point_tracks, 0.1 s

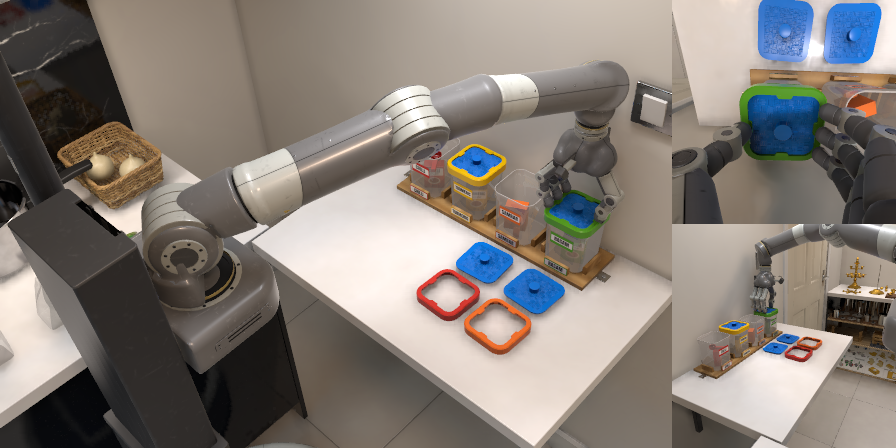R 489 -45 1496, 10 72 69, -68 -46 58, 77, tips 0 -51 175, 30 49 177, 0 49 177, -30 49 178. Camera 1193, -11 -73 -67
0: (585.4, 154.4, 1.413)
1: (598.8, 211.7, 1.468)
2: (557.1, 190.4, 1.523)
3: (0.000, -0.051, 0.175)
4: (0.030, 0.049, 0.177)
5: (0.000, 0.049, 0.177)
6: (-0.030, 0.049, 0.178)

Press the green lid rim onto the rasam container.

0: (584.7, 153.1, 1.414)
1: (599.2, 210.8, 1.466)
2: (557.1, 190.3, 1.523)
3: (0.000, -0.052, 0.176)
4: (0.030, 0.050, 0.179)
5: (0.000, 0.049, 0.178)
